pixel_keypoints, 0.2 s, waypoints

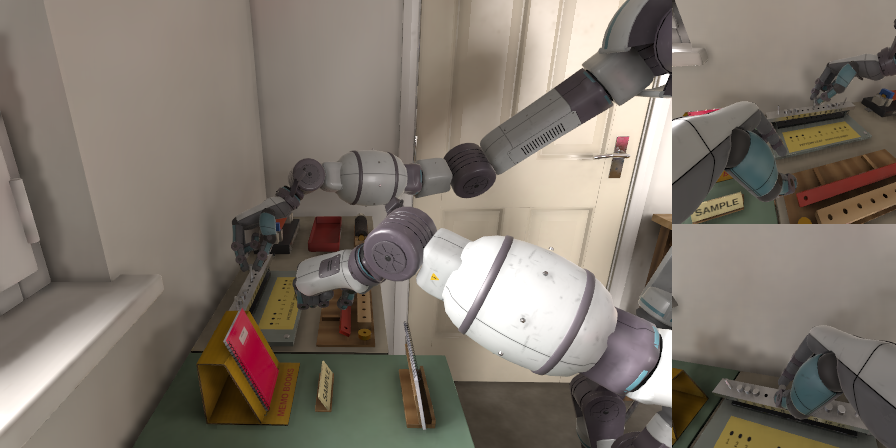R -193 89 907, -1 95 -30, -100 1 5, 0, tips 22 43 152, 24 70 154, 9 56 79. L -16 144 746, 4 61 79, 100 0 -5, 19, tips 21 -31 154, 23 -85 155, 9 -55 93. Base. Camera 485, -2 -94 -34

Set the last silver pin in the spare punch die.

R418485501421559501409559501t501511497i502489496m500500500 L486564500t500500500m500501500 B500500500
